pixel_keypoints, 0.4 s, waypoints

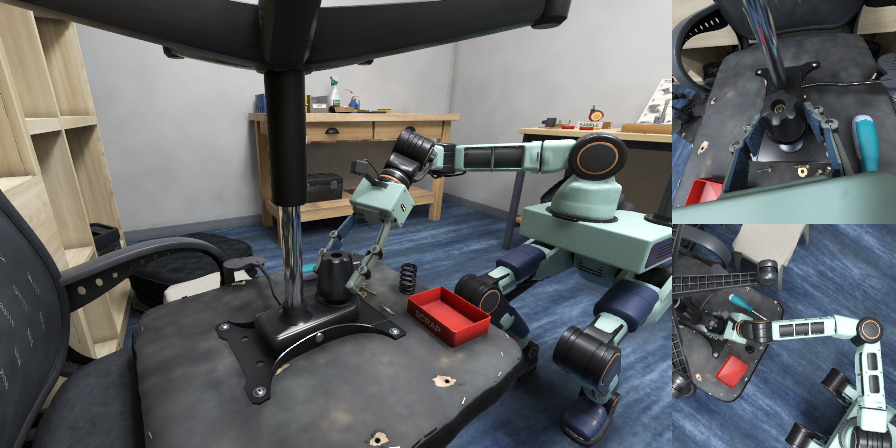R 5 83 553, -52 81 -27, -71 -24 66, 67. Base. Camera 886, 0 -94 -33

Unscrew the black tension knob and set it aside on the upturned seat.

R513483537521576540479567472 B500500500
